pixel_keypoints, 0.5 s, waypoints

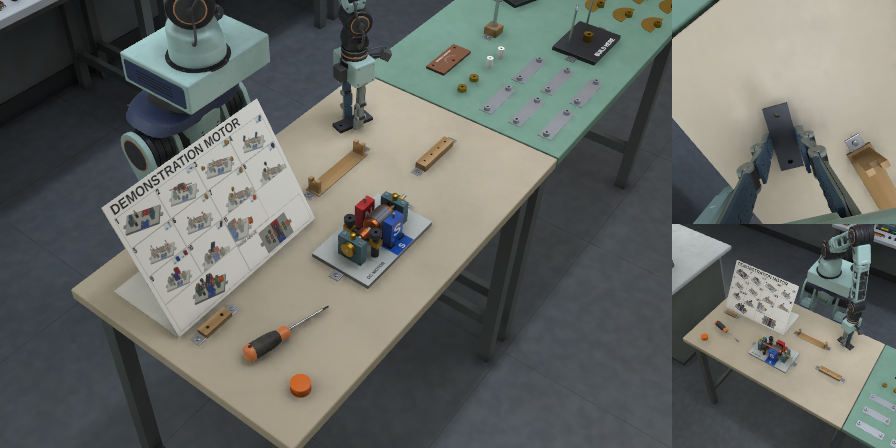R 43 -272 2084, 0 71 70, 56 58 -58, 35. Base. Camera 1301, 0 -71 -71

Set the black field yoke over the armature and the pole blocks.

R520269462518328459521334468 B500500500
